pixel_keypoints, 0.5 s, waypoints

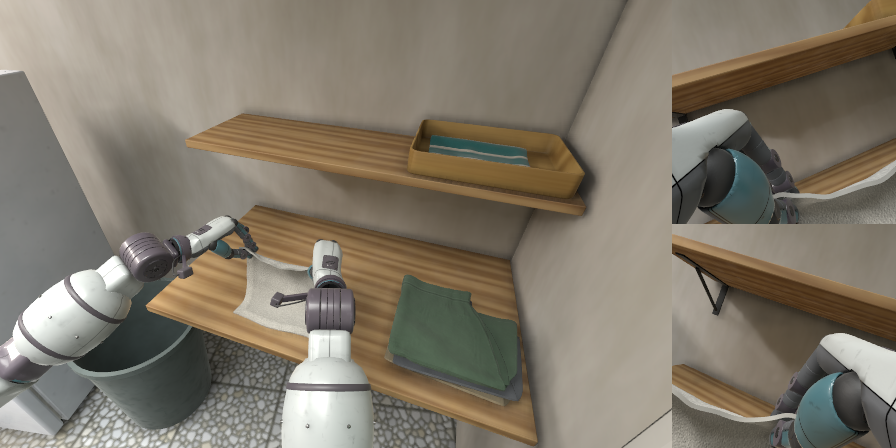R -44 111 812, -16 30 94, 20 -92 33, 0, tips 21 47 155, 29 65 155, 6 63 155. L -238 67 866, 49 43 75, -37 89 -27, 0, tips 22 -45 154, 31 -63 155, 6 -61 154. Base. Camera 1504, 2 -82 -57

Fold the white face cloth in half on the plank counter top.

R493551563486567556488557555t502522492i500486495m501493496 L390511557419540553422531552t501479492i498514494m501506497 B500500500
